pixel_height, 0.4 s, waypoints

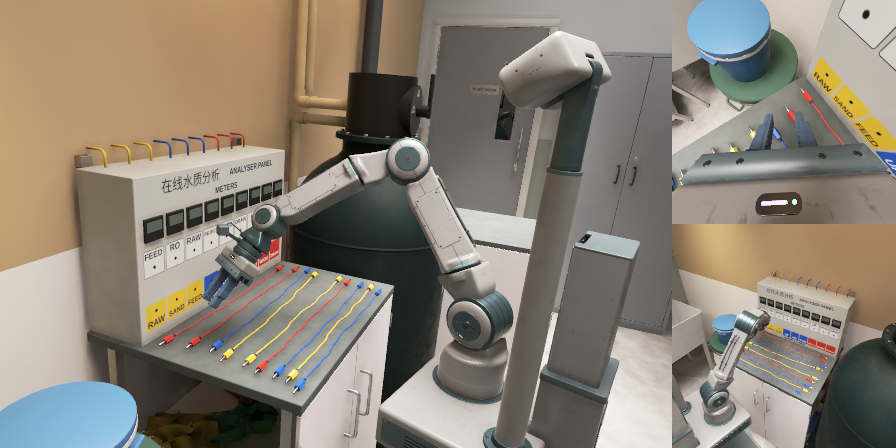R -256 484 981, -53 77 -35, -61 -6 79, 30. Base. Camera 605, 2 28 96, 100 -7 0

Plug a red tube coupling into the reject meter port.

R176322047505490504500 B500500500
